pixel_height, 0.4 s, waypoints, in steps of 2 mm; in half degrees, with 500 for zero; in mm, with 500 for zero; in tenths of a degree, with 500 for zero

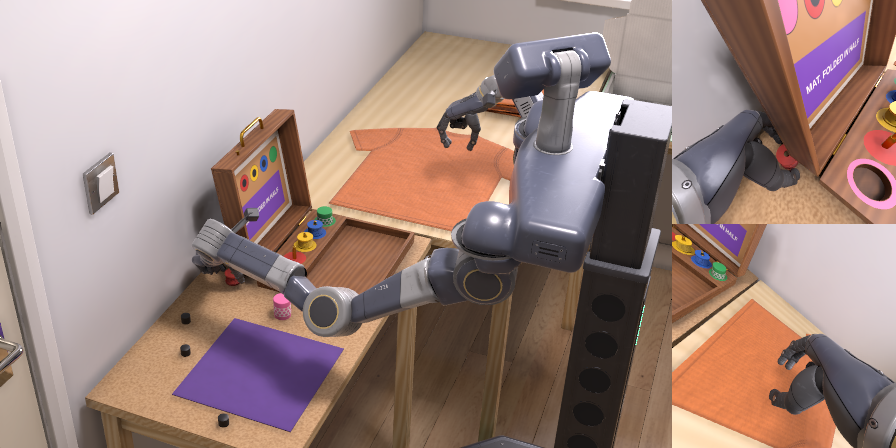R 296 1116 2066, 0 100 0, -92 0 40, 40, tips 15 19 124, 24 74 125, 6 75 125, -10 40 66, -22 39 60. L -233 1242 1711, 33 91 25, 60 0 -80, 49, tips 15 -14 125, 24 -78 125, 7 -79 126, -10 -40 66, -21 -39 60. Base. Camera 2030, 0 55 84, 100 0 0

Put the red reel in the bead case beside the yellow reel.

R458142457500500500501t500500500i500500500m500500500r500500500l500499500 L231273390500500500485t500493500i500508500m500510500r500500500l501500499
